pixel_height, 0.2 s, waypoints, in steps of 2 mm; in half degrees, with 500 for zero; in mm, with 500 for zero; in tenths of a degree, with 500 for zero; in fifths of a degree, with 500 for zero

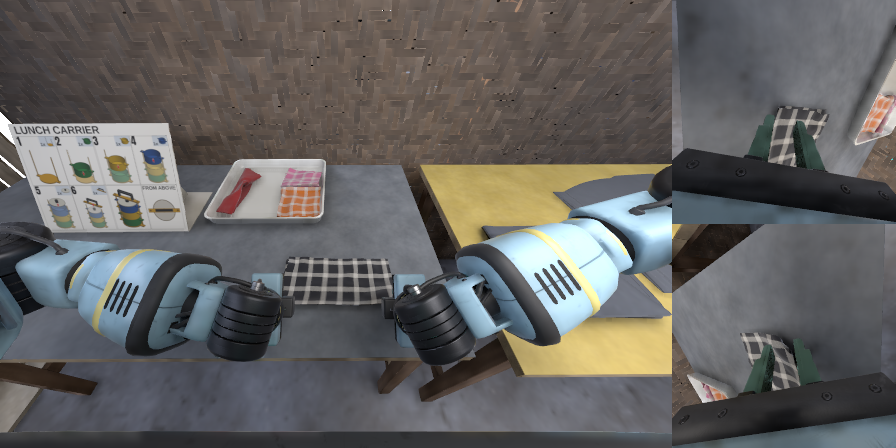R 132 454 214, 7 85 52, 0 52 -85, 26. L -125 454 216, -7 85 53, 0 -53 85, 26. Base. Head 0 46. Camera 1305, 0 72 70, 100 0 0

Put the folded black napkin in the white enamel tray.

R398295432488499501500 L276293432487500499500 B500500500
